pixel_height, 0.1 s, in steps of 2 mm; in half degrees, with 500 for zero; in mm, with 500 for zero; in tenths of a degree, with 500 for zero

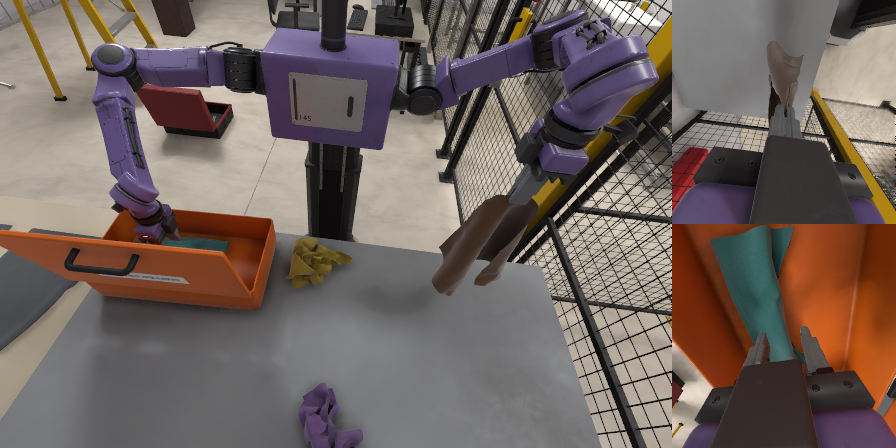R -428 726 485, 0 100 0, -8 0 -100, 46. L 341 378 377, 0 100 1, 15 -1 99, 2. Base. Camera 1657, 4 78 62, 100 -4 0

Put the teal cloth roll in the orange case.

R171242464502500500507 L519194640500500500498 B500500500
